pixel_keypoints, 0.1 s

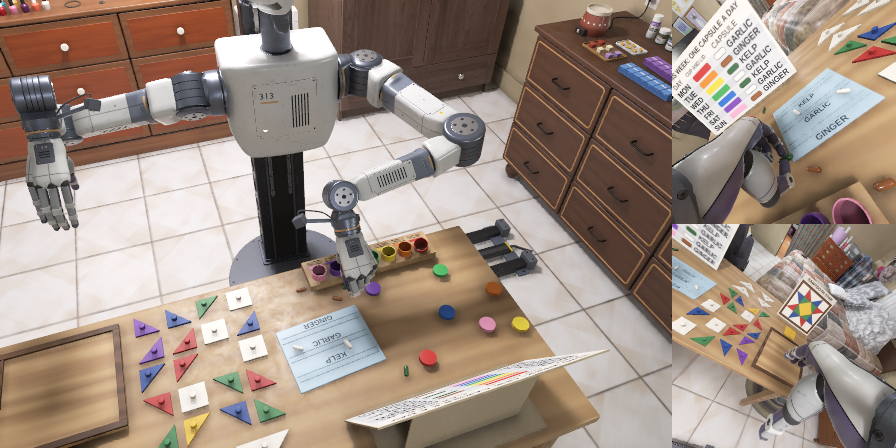R -541 -42 1088, -1 71 71, 27 68 -68, 96, tips 15 -12 123, 21 106 124, 4 106 125, -13 107 122, -28 104 102. L 31 149 1223, -1 71 70, -36 -66 66, 0, tips 17 -36 106, 19 -56 108, 7 -44 67, -10 -42 60, -21 -41 54. Base. Camera 1025, 1 -71 -71

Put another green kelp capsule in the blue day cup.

R217399500240441500236497500 L519520528515566529519578525t500498500i500503499m500500500r500500500l500500500 B500500500
